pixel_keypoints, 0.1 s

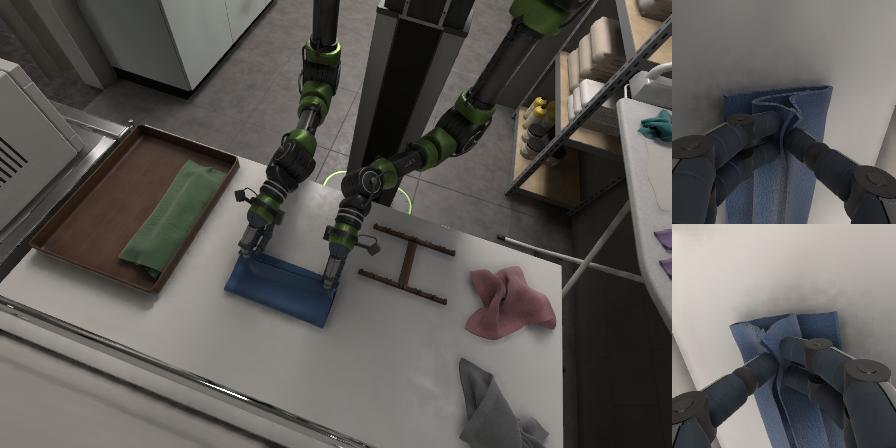R -202 65 780, -37 83 42, 34 -29 89, 1, tips 0 -13 145, 12 5 147, -12 6 147. L -16 134 761, -27 88 40, -20 35 -91, 2, tips 0 9 146, 12 -11 147, -12 -11 147. Base. Camera 1628, 9 -48 -87

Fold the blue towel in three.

R432474525414539518417536510t500516493i500488494m500487494 L507515528492585520493580512t500483491i500513494m500513494 B500500500
